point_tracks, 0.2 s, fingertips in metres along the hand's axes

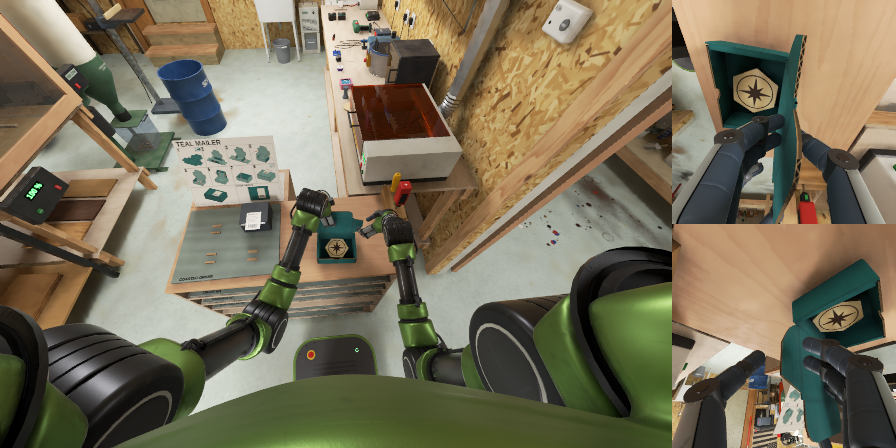R 116 3 882, -47 11 88, -56 73 -39, 41, tips 0 -29 146, 12 28 147, -12 28 147. L -20 -14 869, 25 48 84, -9 -86 51, 0, tips 0 9 146, 12 -7 147, -12 -9 147. Base. Camera 1761, 0 -53 -85
0: (384.8, 219.9, 0.777)
1: (368.3, 218.1, 0.894)
2: (360.6, 229.4, 0.870)
3 thumb: (0.000, -0.029, 0.146)
4 index: (0.012, 0.028, 0.147)
5 middle: (-0.012, 0.028, 0.147)
10: (320.7, 202.1, 0.767)
11: (329.8, 217.1, 0.874)
12: (330.2, 221.5, 0.864)
13 thumb: (0.000, 0.009, 0.146)
14 index: (0.012, -0.007, 0.147)
15 middle: (-0.012, -0.009, 0.147)
base: (0.000, 0.000, 0.000)

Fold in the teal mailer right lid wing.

0: (379.2, 220.3, 0.776)
1: (363.5, 218.6, 0.893)
2: (355.6, 229.8, 0.870)
10: (321.0, 203.7, 0.776)
11: (329.9, 218.4, 0.882)
12: (330.3, 222.8, 0.872)
13 thumb: (0.000, -0.011, 0.133)
14 index: (0.012, 0.008, 0.138)
15 middle: (-0.012, 0.008, 0.138)
